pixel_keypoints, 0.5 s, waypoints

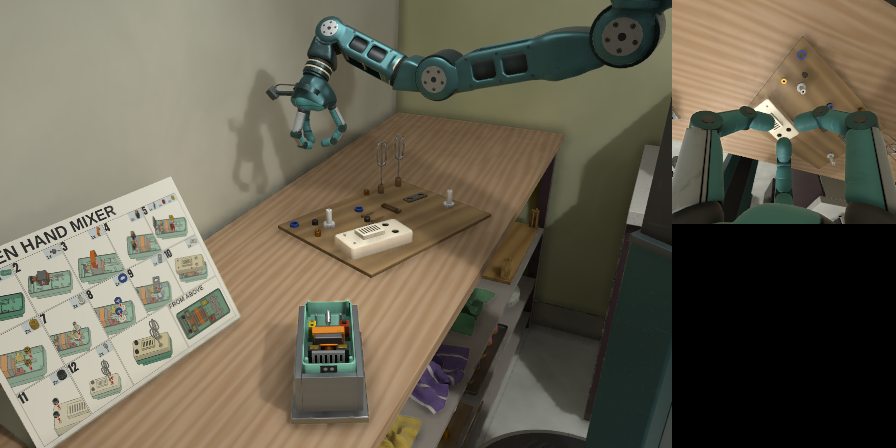R -47 -174 1393, 1 89 45, 60 -36 71, 26, tips 0 -21 137, 18 11 137, -19 11 136. Base. Camera 702, -1 -89 -45

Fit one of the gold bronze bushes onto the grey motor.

R479389542t500500500i500500500m500500500 B500500500
